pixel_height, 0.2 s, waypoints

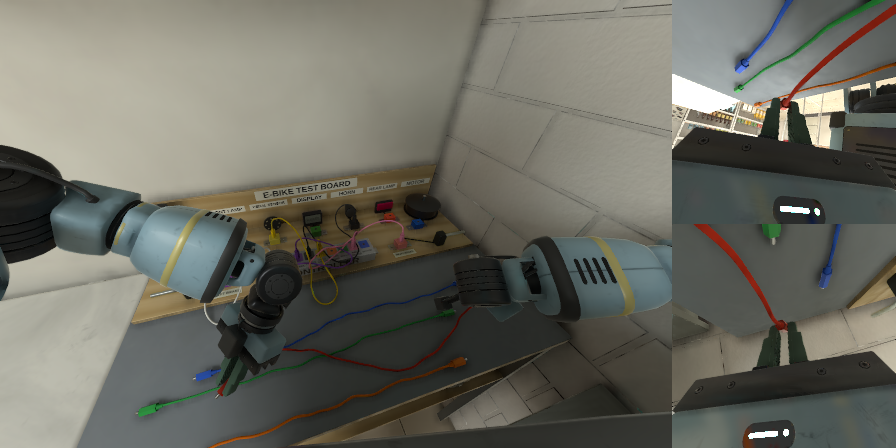R 360 455 293, 60 71 36, -40 -12 91, 12. L -186 453 121, -44 74 -50, 77 2 -64, 12. Base. Head -4 40. Camera 524, 0 64 77, 100 0 0

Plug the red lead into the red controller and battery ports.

R478282098503510513488 L217360102512498493488 B500500500 E499499
